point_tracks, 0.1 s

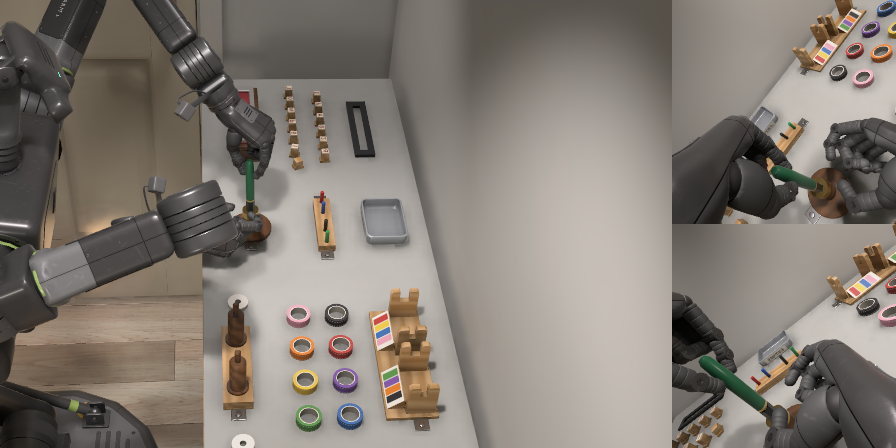R -168 -25 1877, 42 -38 83, 89 35 -29, 15, tips 17 26 106, 18 68 108, 6 44 74, -10 40 66, -21 39 60. L -154 -95 1855, -7 73 68, -96 -24 17, 3, tips 14 -34 124, 16 -59 125, 7 -45 63, -10 -42 56, -22 -41 51. Base. Camera 1343, 6 -73 -68
0: (208.4, 234.4, 1.777)
1: (234.4, 205.7, 1.882)
2: (250.8, 212.3, 1.872)
3: (0.017, 0.026, 0.106)
4: (0.018, 0.068, 0.108)
5: (0.006, 0.044, 0.074)
6: (-0.010, 0.040, 0.066)
7: (-0.021, 0.039, 0.060)
10: (250.3, 116.6, 1.774)
11: (243.4, 168.6, 1.857)
12: (255.3, 171.6, 1.854)
13: (0.014, -0.034, 0.124)
14: (0.016, -0.059, 0.125)
15: (0.007, -0.045, 0.063)
16: (-0.010, -0.042, 0.056)
17: (-0.022, -0.041, 0.051)
base: (0.000, 0.000, 0.000)

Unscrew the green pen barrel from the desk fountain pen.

0: (208.4, 234.2, 1.777)
1: (234.5, 205.6, 1.882)
2: (250.7, 212.1, 1.872)
4: (0.017, 0.068, 0.108)
5: (0.006, 0.044, 0.075)
7: (-0.021, 0.039, 0.059)
10: (250.6, 117.6, 1.774)
11: (244.3, 170.8, 1.855)
12: (255.4, 170.6, 1.857)
13: (0.018, -0.052, 0.117)
14: (0.019, -0.041, 0.119)
15: (0.007, -0.045, 0.064)
17: (-0.021, -0.041, 0.052)
